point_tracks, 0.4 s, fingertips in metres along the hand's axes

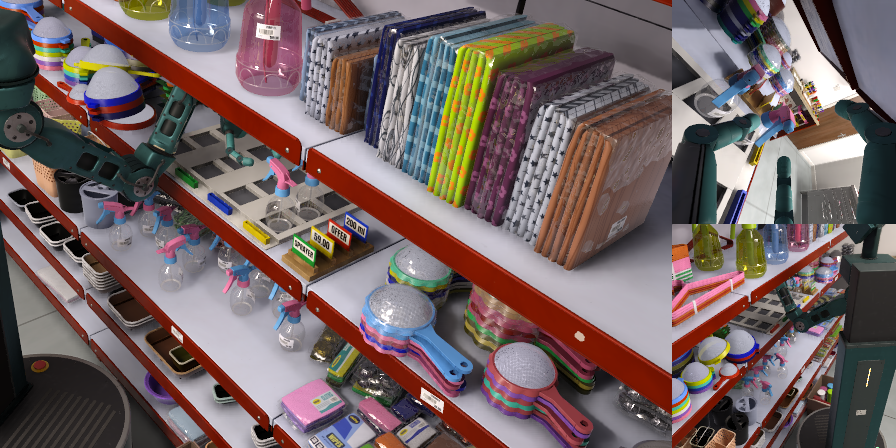R -158 -164 1642, 55 68 -48, -58 -10 -81, 86, tips 0 -41 153, 63 37 152, -35 20 152. Base. Camera 1315, 12 -82 -56
0: (236.9, 115.4, 1.700)
1: (278.8, 153.0, 1.685)
2: (247.0, 144.1, 1.599)
3 thumb: (0.000, -0.041, 0.153)
4 index: (0.063, 0.037, 0.152)
5 middle: (-0.035, 0.020, 0.152)
base: (0.000, 0.000, 0.000)

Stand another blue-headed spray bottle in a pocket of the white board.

0: (203.9, 145.7, 1.645)
1: (250.2, 181.0, 1.630)
2: (216.9, 173.7, 1.542)
4 index: (0.064, 0.036, 0.152)
